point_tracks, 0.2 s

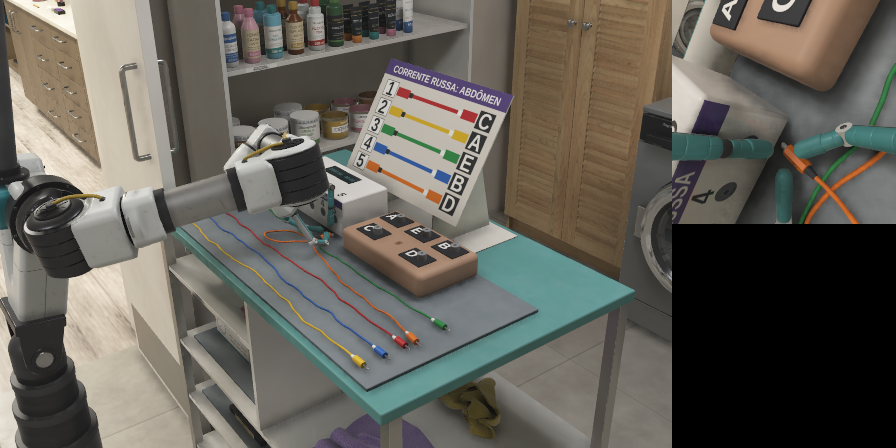R -7 24 1800, 63 49 61, -61 79 0, 21, tips 0 -17 168, 14 8 168, -14 8 168. Base. Camera 832, -4 -90 -44
0: (298.3, 207.8, 1.727)
1: (337.4, 226.6, 1.800)
2: (326.7, 240.4, 1.800)
3: (0.000, -0.017, 0.168)
4: (0.014, 0.008, 0.168)
5: (-0.014, 0.008, 0.168)
base: (0.000, 0.000, 0.000)

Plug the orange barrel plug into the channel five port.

0: (299.3, 212.1, 1.732)
1: (338.2, 230.8, 1.805)
2: (327.4, 244.6, 1.805)
